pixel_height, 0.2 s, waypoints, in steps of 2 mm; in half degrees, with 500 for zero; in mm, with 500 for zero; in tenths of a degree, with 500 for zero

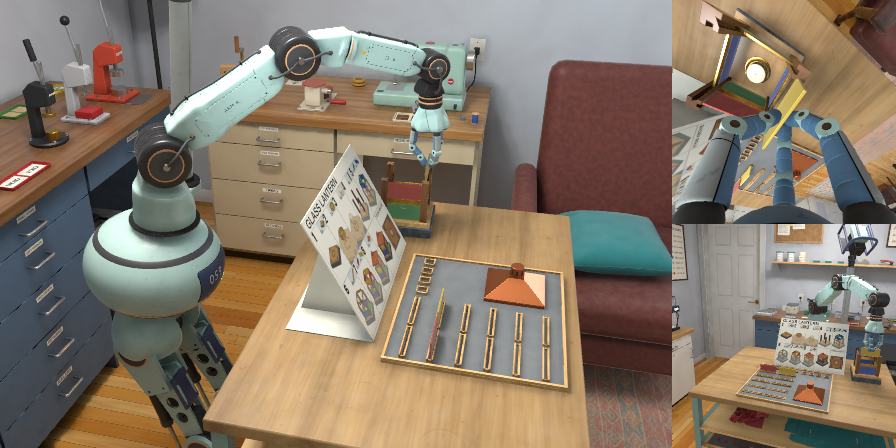R 241 730 1690, 5 100 -1, 98 -5 -19, 1, tips 0 -12 146, 6 4 146, -6 4 146. Base. Camera 1780, 0 48 88, 100 0 0

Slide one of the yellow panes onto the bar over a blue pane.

R428165518499500499499t500509495i490494494m510493494 B500500500
